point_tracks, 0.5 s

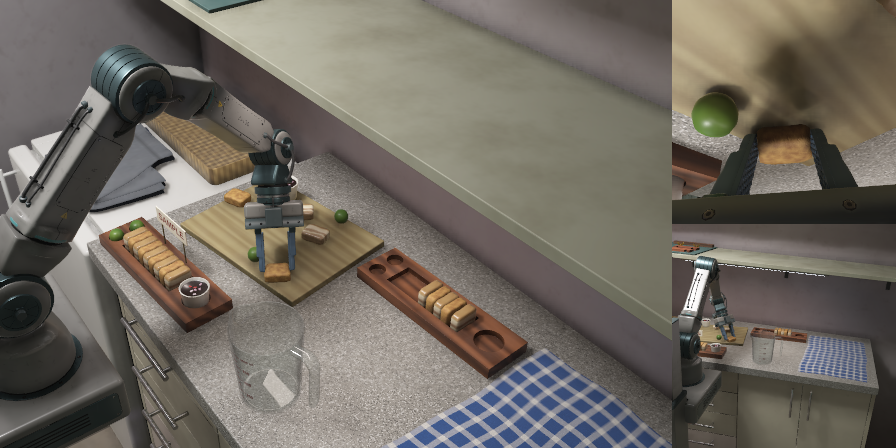R -114 78 1473, 5 99 12, 100 -5 5, 46. Base. Camera 979, 0 -80 -60
0: (272.6, 201.4, 1.459)
1: (259.1, 264.2, 1.471)
2: (293.1, 262.3, 1.475)
base: (0.000, 0.000, 0.000)

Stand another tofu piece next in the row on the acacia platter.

0: (272.3, 195.4, 1.450)
1: (259.4, 258.5, 1.463)
2: (292.1, 256.7, 1.466)
